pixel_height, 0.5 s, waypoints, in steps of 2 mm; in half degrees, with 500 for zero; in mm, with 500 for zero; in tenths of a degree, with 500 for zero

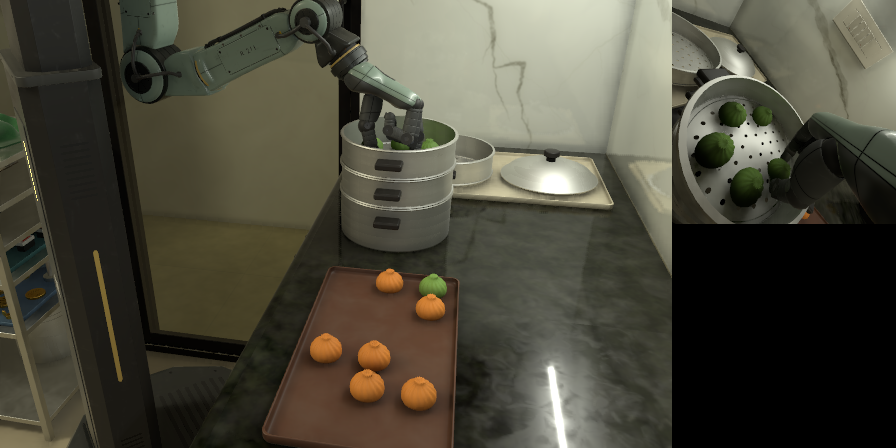R 95 362 991, 2 98 -22, 100 -3 -6, 16, tips 20 32 149, 20 82 150, 8 53 78, -13 51 69. Base. Camera 1336, 0 44 90, 100 0 0

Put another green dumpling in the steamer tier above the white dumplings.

R392159487500500500514t500489500i500509500m500499505r500499504 B500500500
